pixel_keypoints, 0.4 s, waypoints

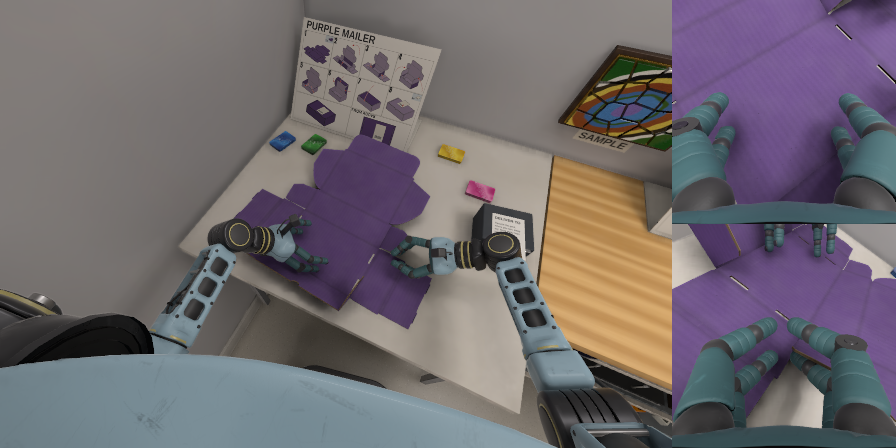R 154 82 714, -84 10 53, 0 -98 18, 8, tips 18 -14 131, 19 11 130, -19 14 131, -19 -14 131. L -65 55 746, 66 13 74, 39 79 -48, 100, tips 19 58 131, 19 -58 131, -19 -59 131, -19 58 131. Base. Head 13 59. Camera 1514, 0 -52 -85

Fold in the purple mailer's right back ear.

R614546487561549492566533513t500499500i500503501m500499500r500500500 L436529515482565514467508513i500500501m500505501r500499501 B500500500
